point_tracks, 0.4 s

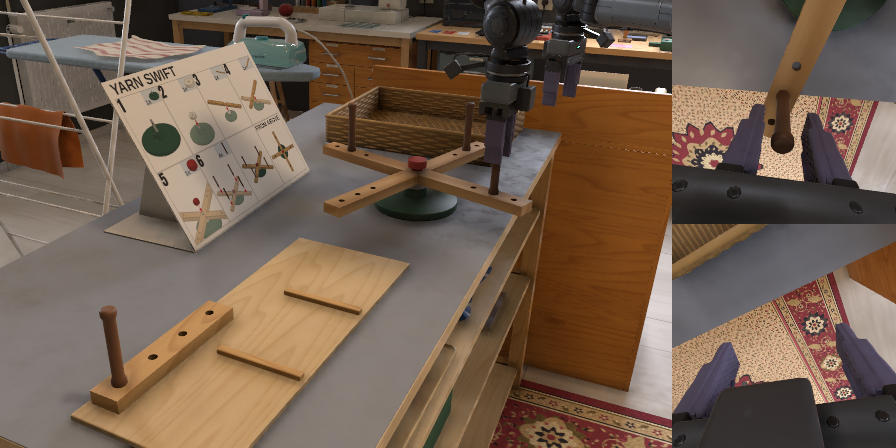R 492 -283 1471, 0 91 42, 65 -32 69, 94. L 271 -120 1119, -1 91 42, 52 -35 78, 36. Base. Camera 503, 0 -91 -42
0: (566.8, 38.6, 1.420)
1: (547.4, 99.3, 1.432)
2: (569.3, 89.8, 1.510)
10: (505.0, 79.5, 1.069)
11: (502.4, 146.6, 1.141)
12: (491.2, 155.7, 1.097)
base: (0.000, 0.000, 0.000)

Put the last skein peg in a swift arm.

10: (506.4, 67.8, 1.061)
11: (503.6, 136.2, 1.133)
12: (492.4, 144.9, 1.089)
